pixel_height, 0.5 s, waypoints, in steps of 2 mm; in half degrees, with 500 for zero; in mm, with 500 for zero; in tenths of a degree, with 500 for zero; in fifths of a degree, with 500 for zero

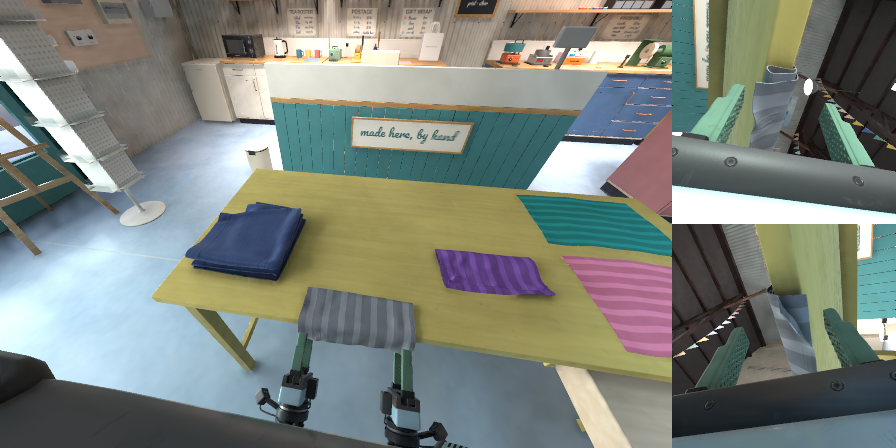R 156 587 176, 14 -33 93, 4 95 32, 75. L -74 585 212, 14 -33 93, -8 -94 -32, 75. Base. Head 9 43. Camera 1368, 0 68 73, 100 0 0

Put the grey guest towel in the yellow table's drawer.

R401351391502500500500 L306335392501500500500 B500500500
